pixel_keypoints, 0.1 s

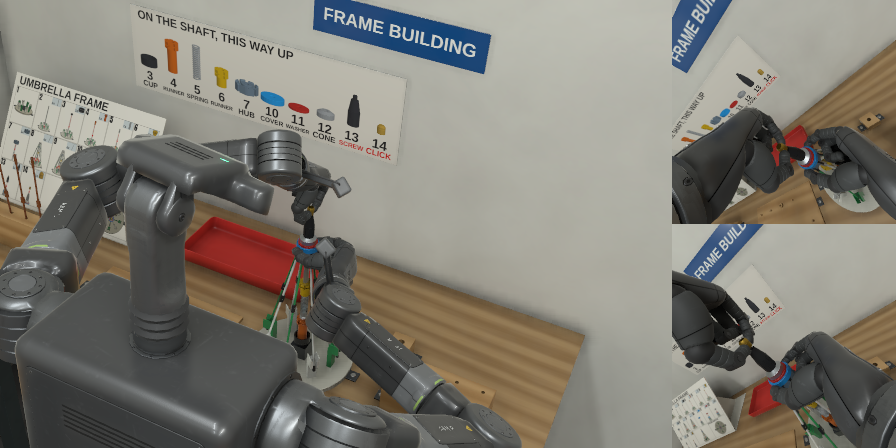R -47 41 1569, -63 -27 73, 77 -33 54, 22, tips 15 21 124, 15 72 125, 6 46 63, -10 43 56, -22 42 51. L -47 -14 1537, -11 73 68, -45 57 -69, 2, tips 17 -35 106, 19 -58 107, 6 -45 63, -10 -43 56, -22 -41 51. Base. Camera 1247, 6 -80 -59

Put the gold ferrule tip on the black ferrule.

R516563500467537503479528498t500512498i501488498m500500500r500500500l500500500 L479409500468494499476480502t500501500i500498500m500500501r500500500l500500500 B500500500
